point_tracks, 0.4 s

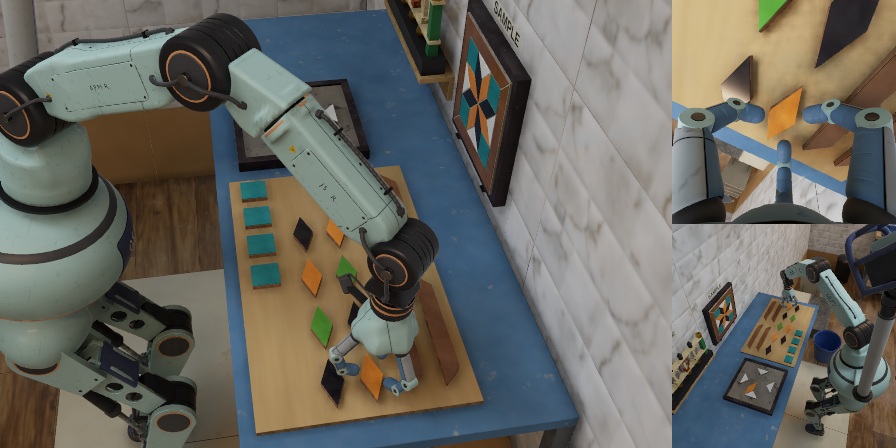R 57 222 1184, -12 73 67, 98 -2 20, 46, tips 0 -31 133, 26 15 133, -27 16 133. Base. Camera 1003, 1 -73 -69
0: (386.0, 319.0, 1.103)
1: (351.7, 372.0, 1.177)
2: (394.3, 369.3, 1.190)
3: (0.000, -0.031, 0.133)
4: (0.026, 0.015, 0.133)
5: (-0.027, 0.016, 0.133)
base: (0.000, 0.000, 0.000)

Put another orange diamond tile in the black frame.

0: (385.7, 320.7, 1.104)
1: (352.0, 373.8, 1.178)
2: (394.7, 371.0, 1.191)
